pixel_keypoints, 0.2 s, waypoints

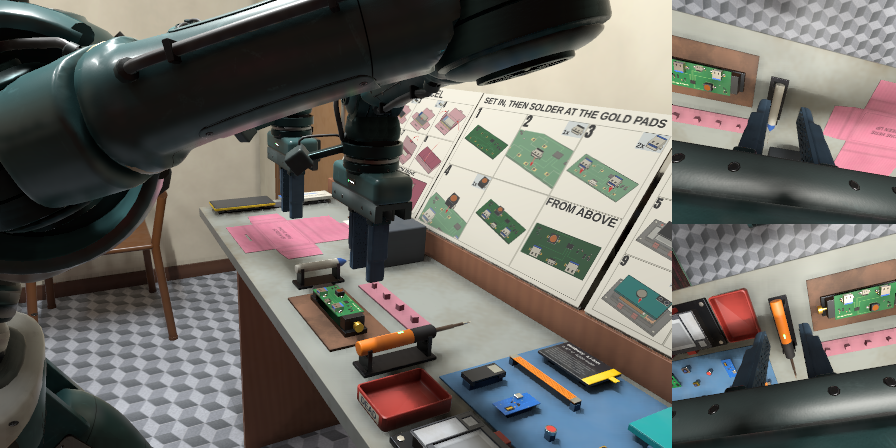R 37 50 627, -2 95 32, -42 -30 86, 33. L -73 -27 853, -2 95 33, -42 -31 86, 30. Base. Camera 388, 2 -95 -32

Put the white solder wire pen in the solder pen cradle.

done
